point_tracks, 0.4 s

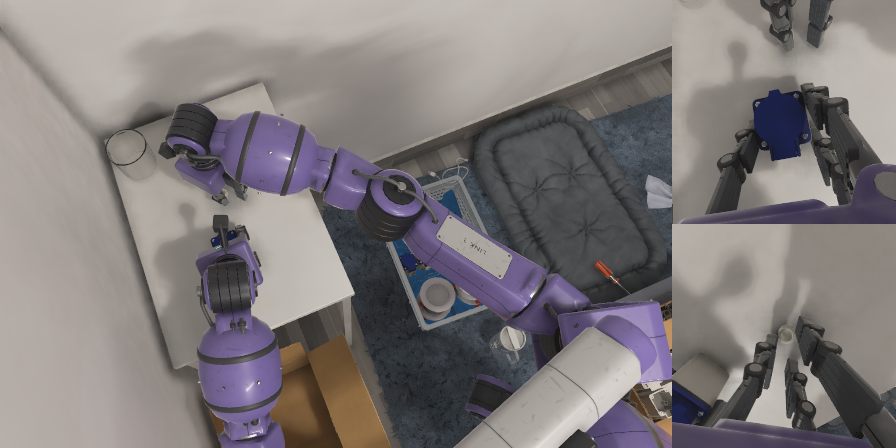R -220 -62 1131, 3 35 94, 50 -82 29, 17. L -202 52 1074, -18 -17 97, 92 -38 11, 51. Camera 1062, -3 -35 -94
0: (210.4, 165.1, 1.018)
1: (219.5, 199.2, 1.125)
2: (229.6, 184.5, 1.136)
10: (228.7, 265.5, 0.958)
11: (246.1, 243.2, 1.078)
12: (210.9, 257.7, 1.070)

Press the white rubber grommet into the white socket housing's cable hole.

0: (210.5, 165.0, 1.018)
1: (220.7, 197.4, 1.127)
2: (228.6, 186.0, 1.135)
10: (227.6, 264.4, 0.950)
11: (241.7, 243.2, 1.069)
12: (213.7, 255.1, 1.063)
